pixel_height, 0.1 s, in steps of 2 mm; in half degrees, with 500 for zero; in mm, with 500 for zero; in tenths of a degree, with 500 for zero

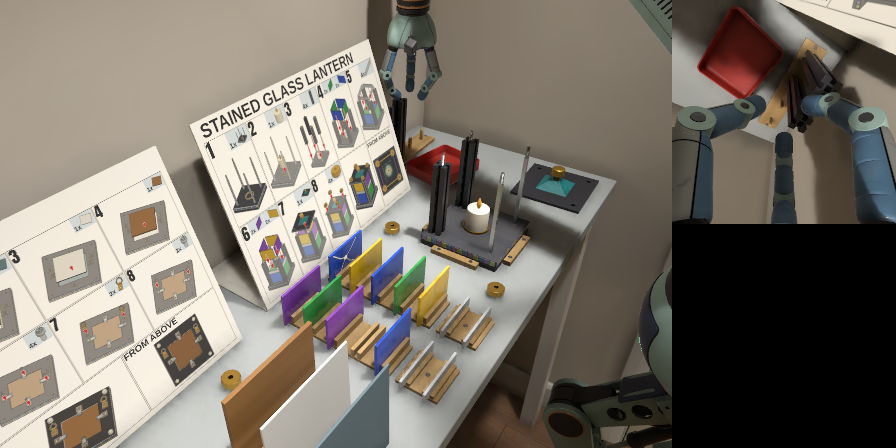R 131 443 1068, 0 100 0, -79 1 61, 37, tips 0 -27 147, 23 13 146, -23 13 147. Base. Camera 1396, -2 58 81, 100 3 0

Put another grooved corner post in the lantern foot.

R403086475501501501499i500500500m500500500 B500500500
